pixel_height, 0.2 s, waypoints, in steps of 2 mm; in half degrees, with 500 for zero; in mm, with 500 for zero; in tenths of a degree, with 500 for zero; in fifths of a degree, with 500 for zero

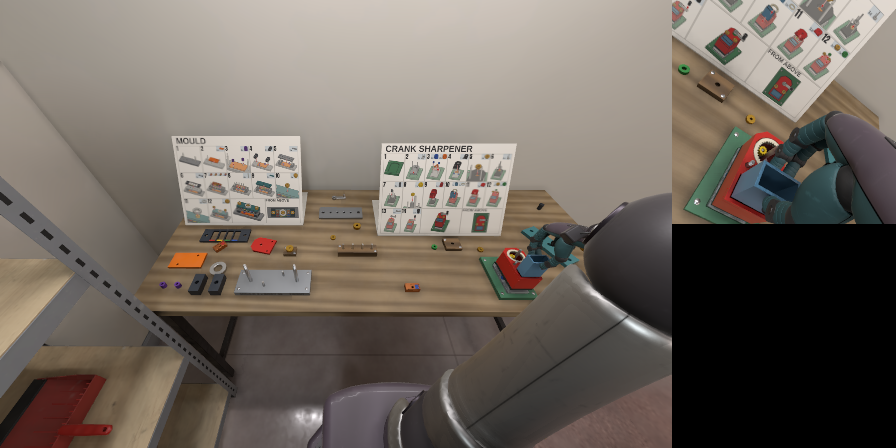R 503 494 378, -1 100 -2, 3 2 100, 22, tips 16 27 124, 24 64 125, 7 64 125, -10 43 56, -22 42 51. Base. Head 0 45. Camera 1417, 0 71 71, 100 0 0

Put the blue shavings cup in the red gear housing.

R538258458500500500485t501511497i499493498m500495498r500499500l501500500 B500500500
